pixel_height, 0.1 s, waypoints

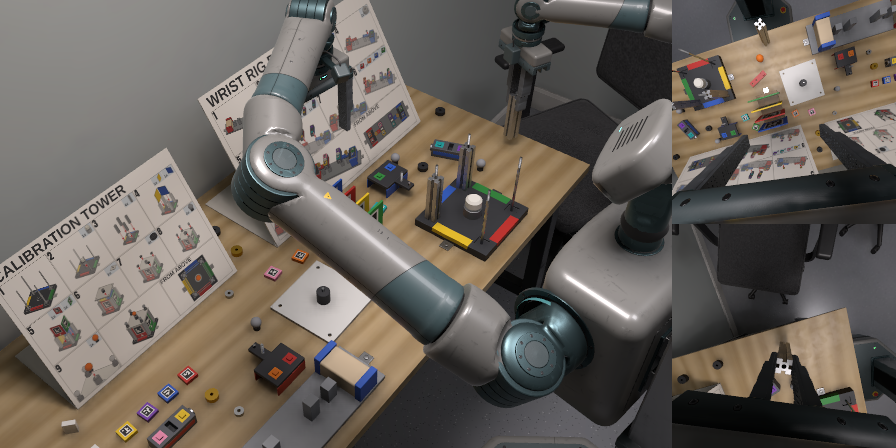R 389 1145 1511, 0 100 0, 44 0 -90, 25. L -59 965 1168, 0 100 0, -73 0 -68, 128. Base. Camera 1275, -2 71 70, 100 3 0

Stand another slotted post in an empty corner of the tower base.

R518088176500470500477 L316139311500500500500 B501500500
